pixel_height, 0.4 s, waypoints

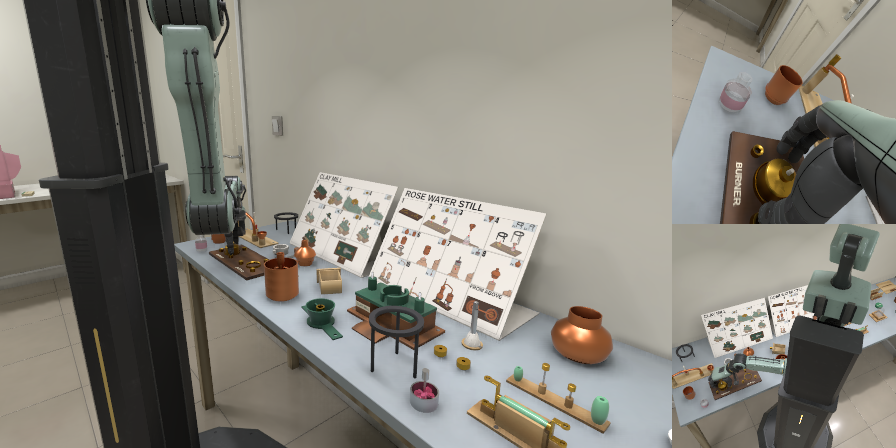R -373 446 1313, 0 100 0, -18 0 98, 65, tips 19 14 149, 31 98 150, 8 98 150, -14 48 80. Base. Camera 486, 0 27 96, 100 1 0

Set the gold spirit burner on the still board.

R231245038500500500483t500512500i500492500m500491500r500500500 B500500500
